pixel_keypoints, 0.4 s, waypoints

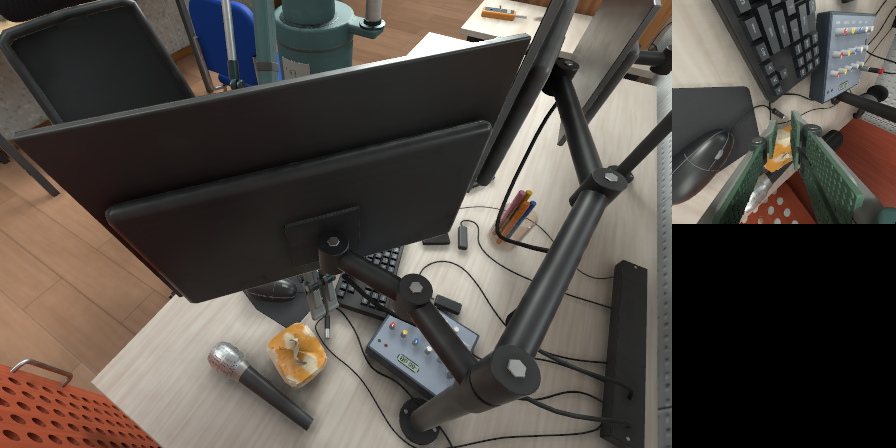R -35 155 649, 23 95 23, 59 5 -81, 23. Camera 1424, 0 -60 -80

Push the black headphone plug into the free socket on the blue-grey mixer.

R459541493471618495490616522
